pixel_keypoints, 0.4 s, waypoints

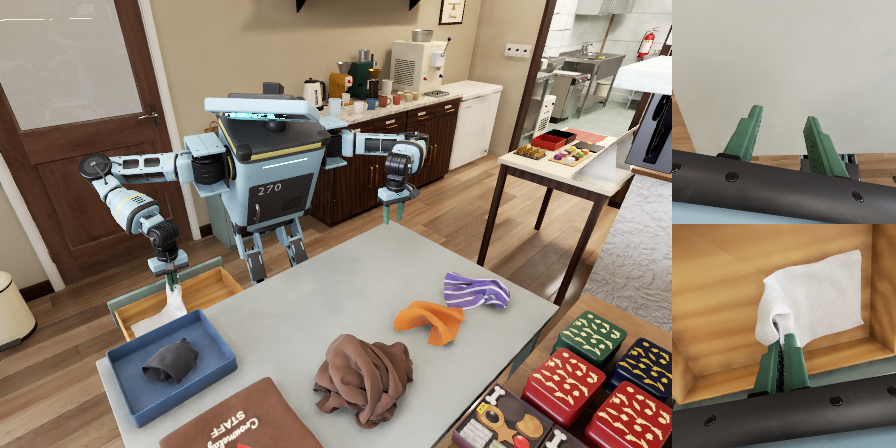R -555 213 1261, -6 88 47, -75 27 -60, 3. L 202 -18 1314, 0 86 52, -90 22 -37, 44. Base. Camera 1649, 0 -86 -51

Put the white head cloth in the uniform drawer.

R296603464321629483318632490 L558445500 B500500500
